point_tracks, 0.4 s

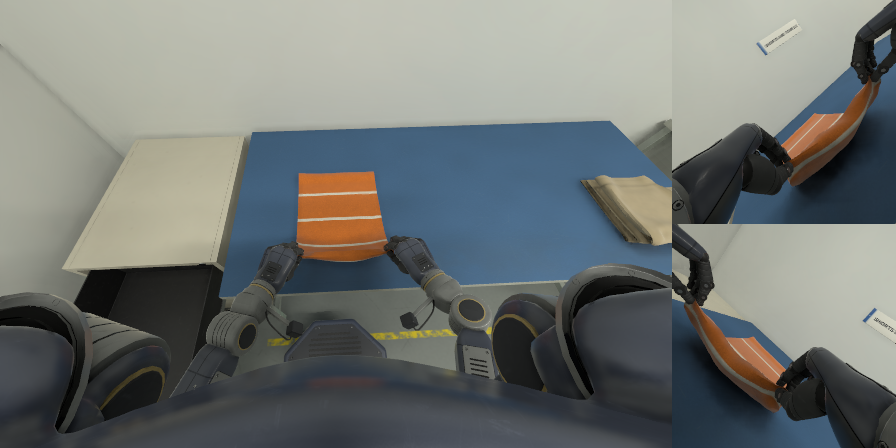R 149 78 617, -23 0 97, -37 -93 -9, 0, tips 17 45 121, 20 59 126, 4 53 124, -12 50 122, -28 51 109. L -103 92 607, 18 -2 98, -29 95 7, 0, tips 19 -47 121, 19 -61 126, 5 -55 125, -12 -50 122, -28 -52 109. Base. Head -3 60. Camera 904, 0 -50 -87
0: (414.8, 258.3, 0.500)
1: (390.7, 254.8, 0.618)
2: (388.1, 248.1, 0.616)
3: (0.017, 0.045, 0.121)
4: (0.020, 0.059, 0.126)
5: (0.004, 0.053, 0.124)
6: (-0.012, 0.050, 0.122)
7: (-0.028, 0.051, 0.109)
10: (277.3, 266.4, 0.489)
11: (295.6, 260.7, 0.608)
12: (297.7, 253.7, 0.606)
13: (0.019, -0.047, 0.121)
14: (0.019, -0.061, 0.126)
15: (0.005, -0.055, 0.125)
16: (-0.012, -0.050, 0.122)
17: (-0.028, -0.052, 0.109)
base: (0.000, 0.000, 0.000)
head: (-0.051, 1.051)

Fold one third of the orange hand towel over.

0: (414.4, 277.6, 0.507)
1: (390.6, 269.9, 0.625)
2: (388.3, 263.3, 0.623)
3: (0.020, 0.073, 0.105)
4: (0.020, 0.034, 0.115)
5: (0.004, 0.046, 0.120)
6: (-0.012, 0.049, 0.122)
10: (279.0, 286.7, 0.496)
11: (296.6, 276.5, 0.614)
12: (298.5, 269.6, 0.613)
13: (0.020, -0.073, 0.106)
14: (0.020, -0.035, 0.115)
15: (0.005, -0.046, 0.120)
